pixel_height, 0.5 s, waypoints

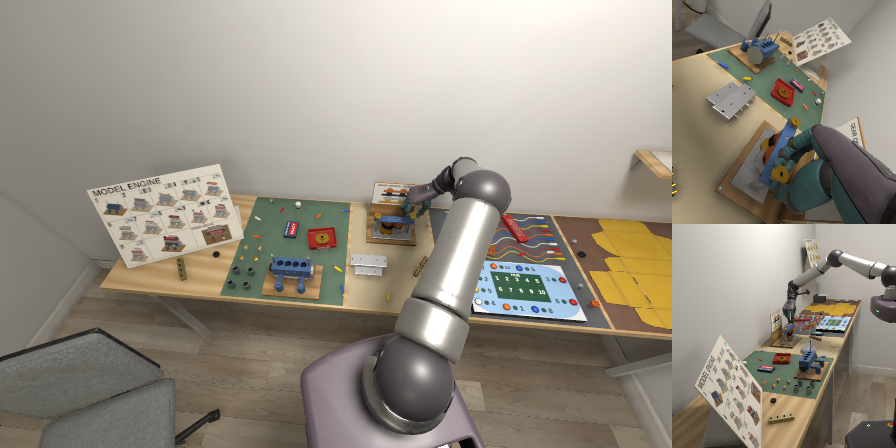R 285 750 648, 0 100 0, -100 0 6, 16, tips 15 31 124, 24 61 125, 6 63 125, -10 43 56, -22 42 51. Base. Camera 878, 0 78 63, 100 0 0

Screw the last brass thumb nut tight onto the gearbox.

R412216119500500500485t501512497i499493498m500495498r500500500l500500500 B500500500
